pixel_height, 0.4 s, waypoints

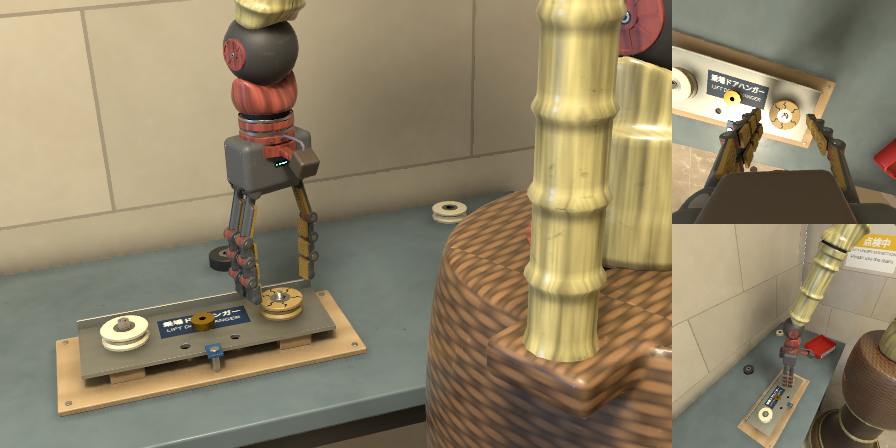R -94 470 950, -1 100 0, 80 0 59, 72. Camera 557, -2 39 92, 100 5 0

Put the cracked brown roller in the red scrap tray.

R278293058500505500460
